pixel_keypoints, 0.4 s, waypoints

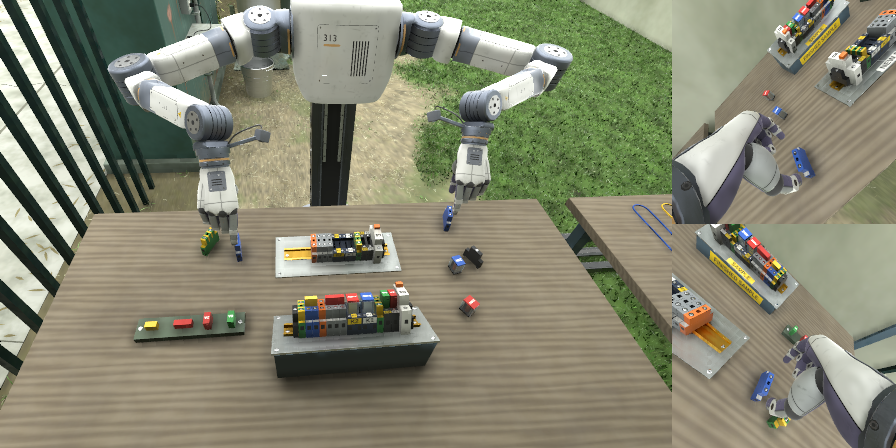R -225 7 806, -6 69 73, 22 72 -66, 41, tips 15 9 124, 15 85 125, 6 43 74, -10 40 66, -21 38 59. L 291 -61 911, -5 69 72, 12 -71 69, 41, tips 15 -9 124, 15 -85 125, 6 -43 74, -10 -40 66, -21 -39 60. Base. Camera 693, 5 -69 -72

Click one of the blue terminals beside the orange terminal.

R389452521397500515398525522t500506500i500494500m500500500r500500499l500500500 L631402500615449502617476497t500500500i500499500m500500500l500500500 B500500500
